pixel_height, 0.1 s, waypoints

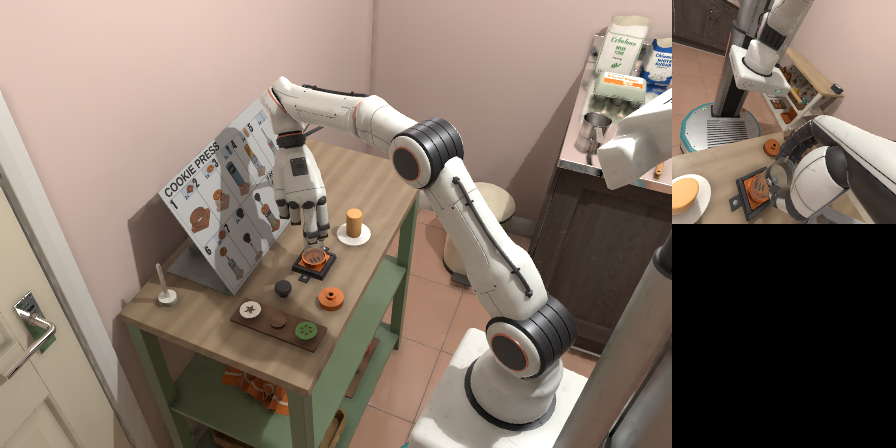R -54 929 992, 3 100 0, 23 -1 -97, 39, tips 21 37 176, 34 97 178, 8 97 177, -15 61 79, -31 60 72. Base. Camera 1057, 0 68 73, 100 0 0

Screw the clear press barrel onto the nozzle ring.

R312225127500506502503t501498500i500501500m500501500r500499501l501500500 B501500500
